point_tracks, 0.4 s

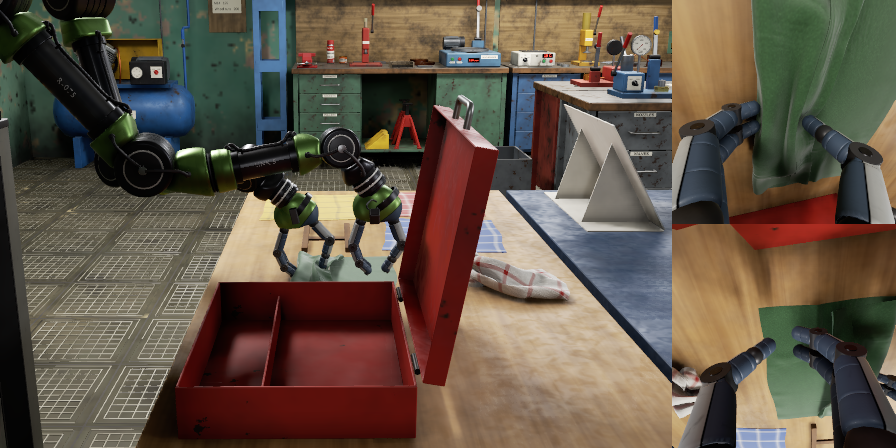R 76 76 1493, 0 96 27, -100 0 2, 18, tips 0 -18 145, 12 17 147, -12 17 147. L -56 85 1633, 22 94 26, 98 -20 -8, 46, tips 0 29 144, 12 -34 146, -12 -34 146. Base. Camera 545, 0 -96 -27
0: (376.2, 201.7, 1.461)
1: (385.5, 263.5, 1.493)
2: (365.5, 263.4, 1.494)
3: (0.000, -0.018, 0.145)
4: (0.012, 0.017, 0.147)
5: (-0.012, 0.017, 0.147)
10: (294.3, 209.1, 1.602)
11: (323.3, 261.0, 1.630)
12: (292.1, 267.4, 1.635)
13: (0.000, 0.029, 0.144)
14: (0.012, -0.034, 0.146)
15: (-0.012, -0.034, 0.146)
base: (0.000, 0.000, 0.000)

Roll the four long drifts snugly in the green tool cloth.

0: (376.4, 201.8, 1.462)
1: (385.7, 263.6, 1.493)
2: (365.4, 263.5, 1.494)
10: (289.3, 209.1, 1.601)
11: (317.4, 260.2, 1.630)
12: (296.3, 266.1, 1.634)
13: (0.000, 0.020, 0.143)
14: (0.012, -0.024, 0.145)
15: (-0.012, -0.024, 0.145)
